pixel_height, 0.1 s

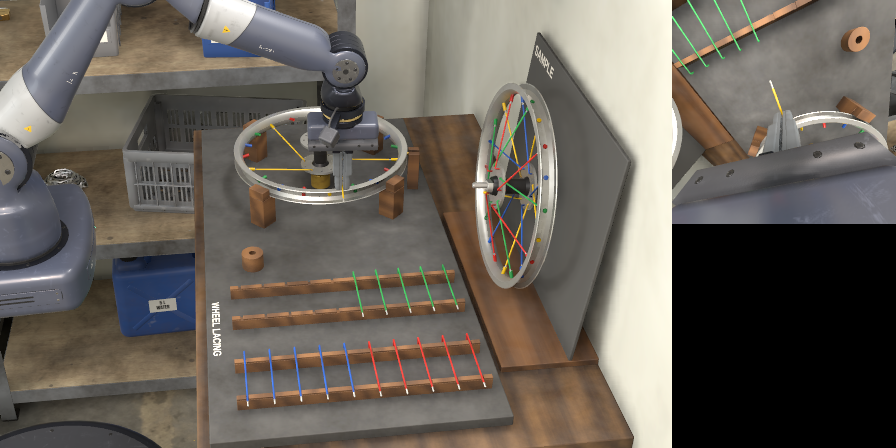R 8 886 1441, 0 100 6, -100 0 -4, 1. Base. Camera 1036, 0 56 83, 100 0 0

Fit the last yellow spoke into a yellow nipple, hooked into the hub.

R343162147499503500499 B500500500
